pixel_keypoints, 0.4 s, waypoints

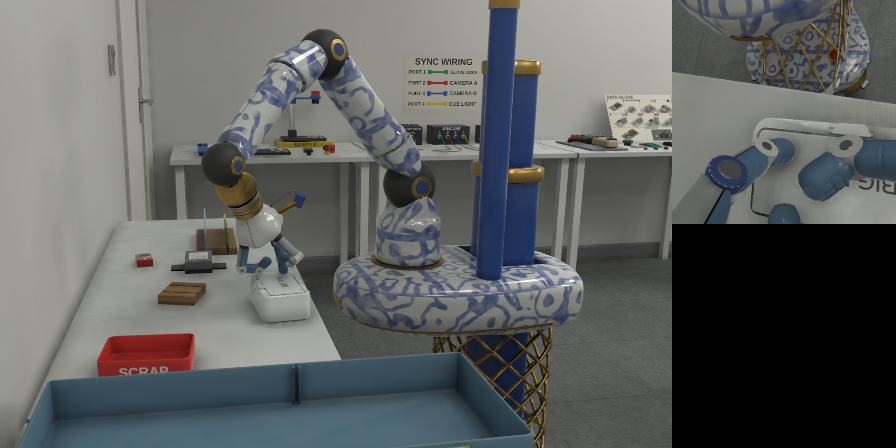R -102 83 1359, 35 73 59, -12 66 -74, 9, tips 0 0 147, 16 9 108, -16 9 108. Base. Camera 451, 1 -97 -22

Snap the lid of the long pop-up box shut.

R419499501448559503444578499t500500500i500500500m500500500 B500500500
